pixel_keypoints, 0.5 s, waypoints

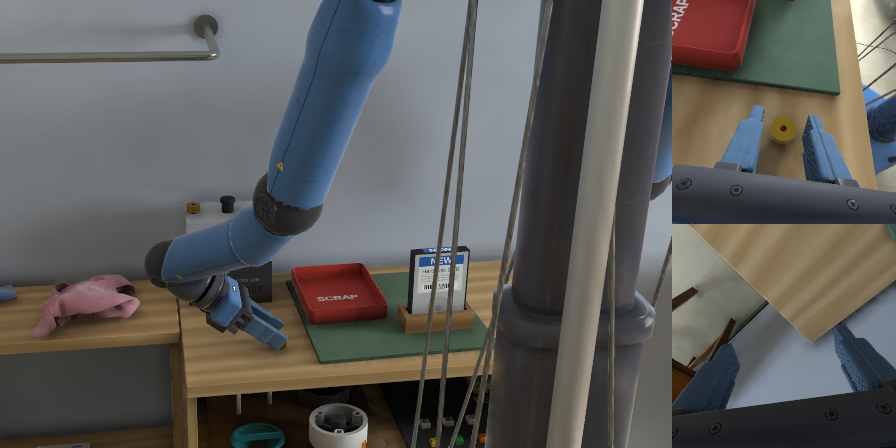R 445 -63 1836, -3 88 46, -93 -20 32, 94. L -102 185 1649, 76 54 36, 17 37 -91, 40. Base. Camera 813, 3 -93 -37

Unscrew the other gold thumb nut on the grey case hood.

R742361500 L390527475431615487444574476 B500500500
